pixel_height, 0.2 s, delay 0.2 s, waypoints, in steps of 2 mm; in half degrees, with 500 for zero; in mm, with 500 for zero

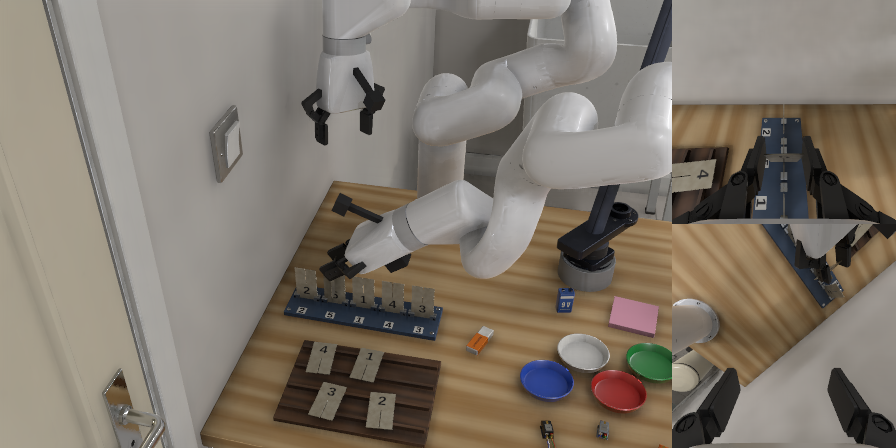R -10 672 1223, -3 99 -16, -83 -11 -54, 89. L -28 830 1041, -77 60 22, 28 0 96, 39. Camera 1740, -2 58 81, 100 4 0

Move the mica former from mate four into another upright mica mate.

L338265449499500499485
